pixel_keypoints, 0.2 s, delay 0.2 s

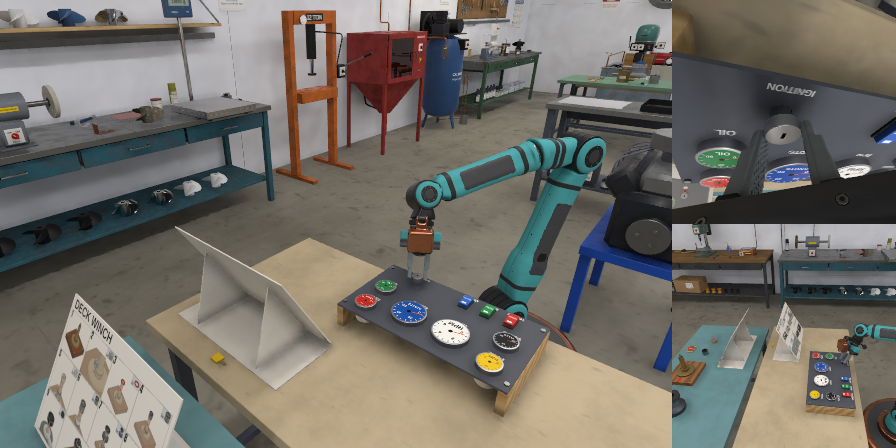R 230 141 1207, -9 99 -6, 98 7 -19, 32. Base. Camera 1603, -1 -90 -44

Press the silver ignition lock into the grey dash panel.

R583516505576578502583579507 B500500500
